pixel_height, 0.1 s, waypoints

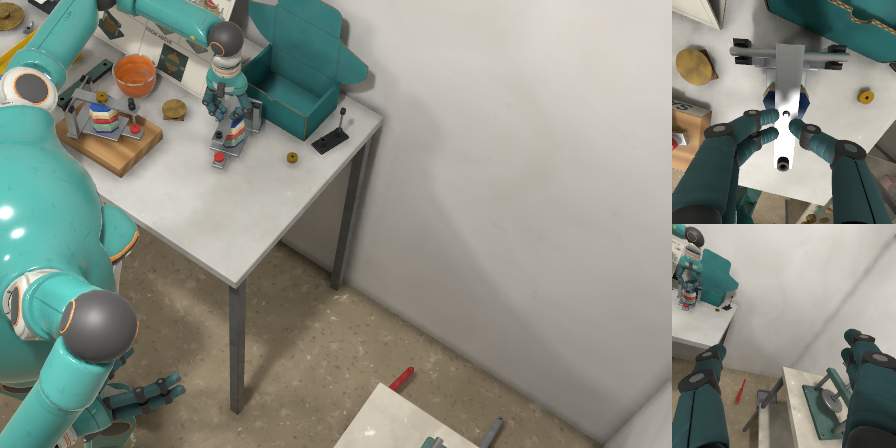R -173 1282 575, 73 9 67, 61 -52 -60, 126, tips 0 -75 146, 12 74 147, -12 74 147. L -103 1513 1312, 0 100 2, 96 0 -29, 9, tips 0 14 143, 12 -13 145, -12 -13 145. Base. Camera 1629, 8 83 56, 100 -10 0

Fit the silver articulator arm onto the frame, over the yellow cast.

R148368347499500501500 L226115107500501500491t500485492i500512495m500512495 B500500500
